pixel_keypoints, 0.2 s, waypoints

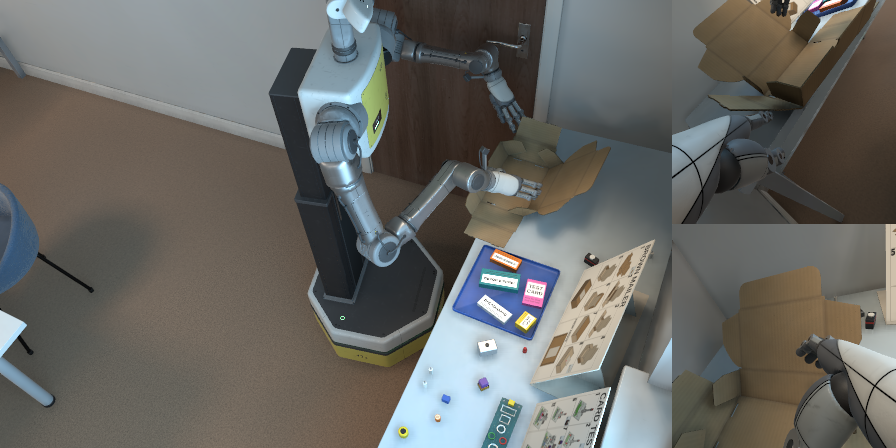R 566 -156 2118, 33 -24 91, 89 41 -21, 104, tips 6 -39 115, 25 143 111, 7 142 112, -11 143 108. L 592 -394 2408, 12 55 83, -55 -66 51, 58, tips 26 -88 116, 37 -156 103, 6 -170 105, -25 -159 103. Base. Camera 2587, -15 -59 -79

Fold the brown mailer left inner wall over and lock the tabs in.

R680435490659417490695438497t500499500m500500500r500500501 L663303500652328501668348499t500501501i500498497m500500499r500498499 B500500500
